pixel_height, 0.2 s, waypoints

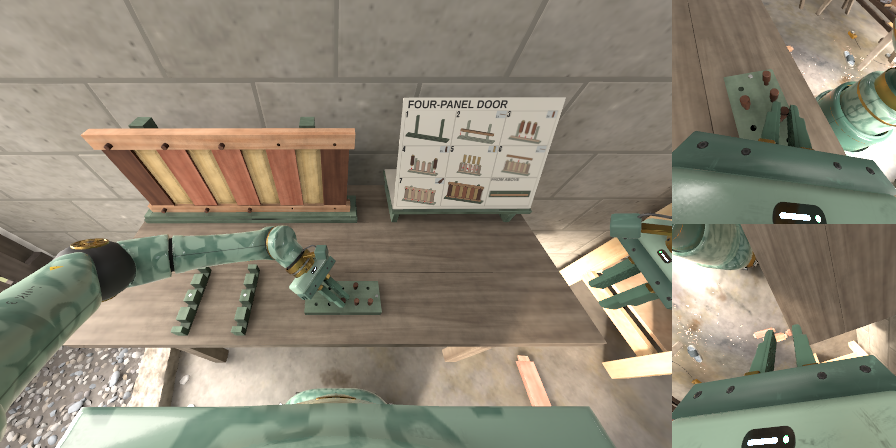R 437 359 144, 0 100 0, 19 0 98, 24. L 14 556 207, 71 58 -41, -50 0 -87, 12. Base. Head 0 51. Camera 606, 0 78 62, 100 0 0

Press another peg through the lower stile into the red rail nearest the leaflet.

R606292248 L339293070504502502488 E499499
